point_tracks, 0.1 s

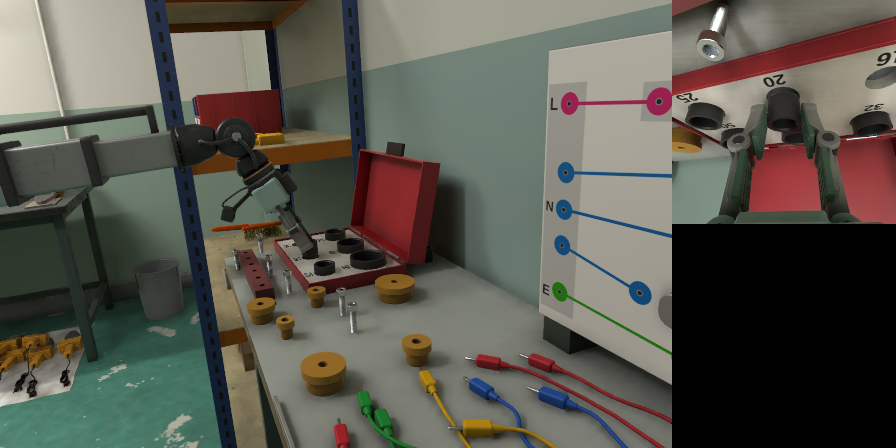R -62 31 884, 53 81 25, -7 -25 97, 31. Camera 310, -8 -96 -26
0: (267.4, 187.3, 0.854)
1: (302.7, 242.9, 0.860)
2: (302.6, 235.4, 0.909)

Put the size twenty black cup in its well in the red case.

0: (267.9, 194.3, 0.857)
1: (303.0, 247.1, 0.877)
2: (303.0, 244.1, 0.896)
